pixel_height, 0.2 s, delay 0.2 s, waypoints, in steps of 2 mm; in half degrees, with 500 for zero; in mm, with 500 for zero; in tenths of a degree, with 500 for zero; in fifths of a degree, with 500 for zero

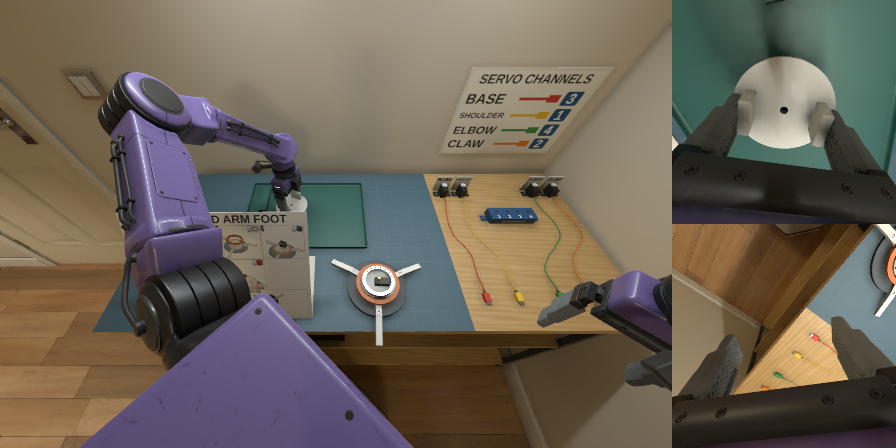R 345 363 79, 0 100 0, -73 0 68, 94. L -154 614 579, 0 100 0, 37 0 93, 83. Base. Head 43 52. Camera 1479, 0 79 62, 100 0 0

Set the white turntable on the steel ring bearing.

R590343558500500500500 L301193460499521501490 B500500500 E500500
